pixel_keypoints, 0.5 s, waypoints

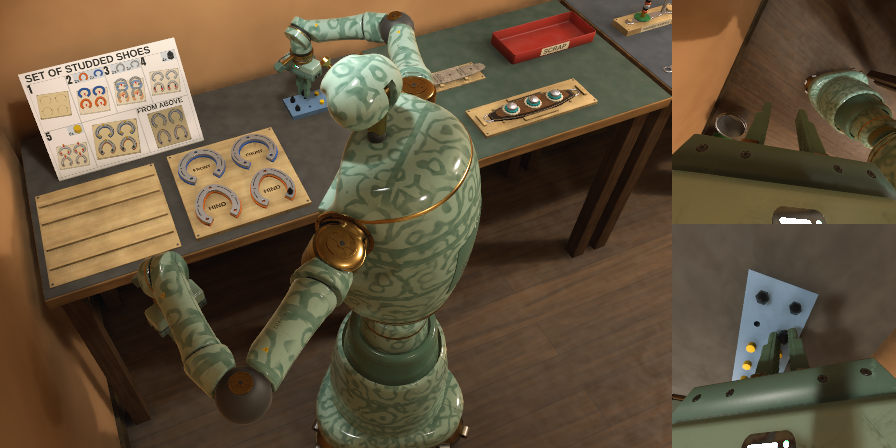R -99 -410 1990, 1 64 77, -81 -44 38, 14. L -315 227 1351, 2 64 77, 70 -55 45, 35. Base. Camera 1303, -1 -64 -77

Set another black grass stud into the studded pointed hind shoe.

R455272452462322457453321451 L338613500 B500500500
